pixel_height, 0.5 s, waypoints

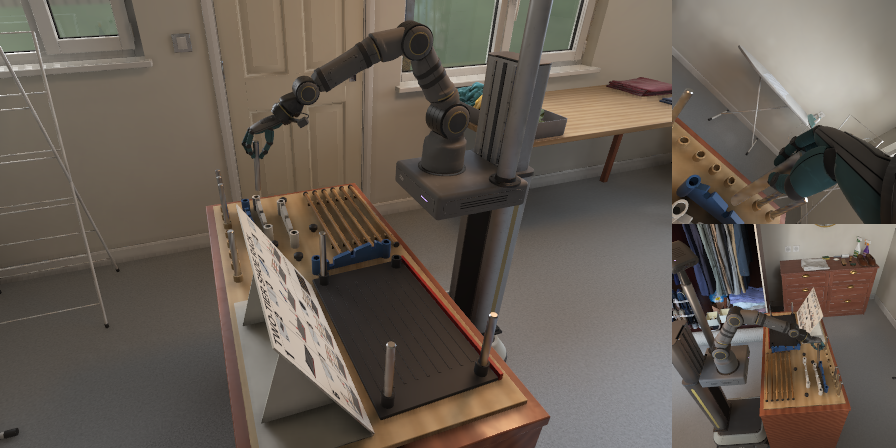R -222 439 1106, -21 98 -4, -95 -22 -23, 9, tips 14 31 103, 18 52 104, 3 53 102. Base. Camera 704, -1 51 86, 100 2 0

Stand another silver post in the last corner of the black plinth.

R338164250500511499491t499508497i500497499m500496498
